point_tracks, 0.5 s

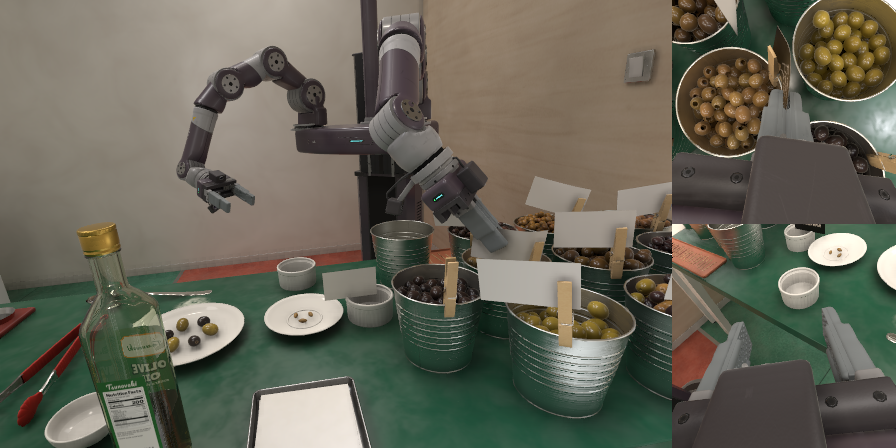R -257 -57 970, 76 45 -48, -63 28 -73, 68. L 236 23 542, 66 75 1, -50 45 -74, 4. Camera 376, -7 -95 -29
0: (210.9, 183.7, 1.028)
1: (251.0, 197.8, 1.002)
2: (223.7, 205.7, 0.938)
10: (441.4, 177.2, 0.541)
11: (492.9, 242.5, 0.533)
12: (495.9, 234.7, 0.551)

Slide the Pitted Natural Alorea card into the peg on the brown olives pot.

0: (210.9, 183.8, 1.028)
1: (251.0, 197.8, 1.002)
2: (223.8, 205.7, 0.938)
10: (440.8, 175.1, 0.540)
11: (492.8, 239.7, 0.534)
12: (495.2, 233.3, 0.549)
